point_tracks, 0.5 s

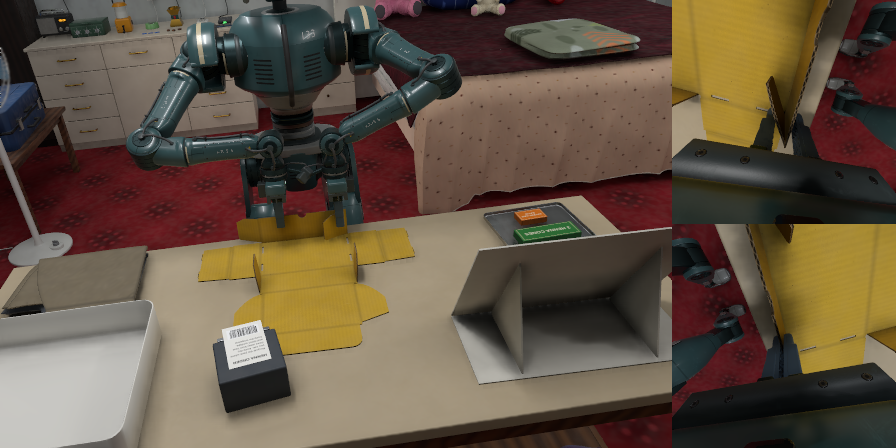R -143 -4 1486, 8 91 40, 8 39 -92, 2. L 9 -11 1490, 9 91 40, -7 -39 92, 22. Base. Camera 1593, -8 -86 -51
0: (274.0, 177.4, 1.438)
1: (279.7, 219.6, 1.496)
2: (279.5, 223.0, 1.475)
10: (334.3, 175.0, 1.443)
11: (338.0, 215.7, 1.510)
12: (339.3, 222.0, 1.471)
base: (0.000, 0.000, 0.000)

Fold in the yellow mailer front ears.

0: (274.1, 177.4, 1.438)
1: (279.8, 219.9, 1.495)
2: (279.6, 222.9, 1.476)
10: (332.2, 174.8, 1.447)
11: (336.3, 217.2, 1.503)
12: (336.9, 220.1, 1.484)
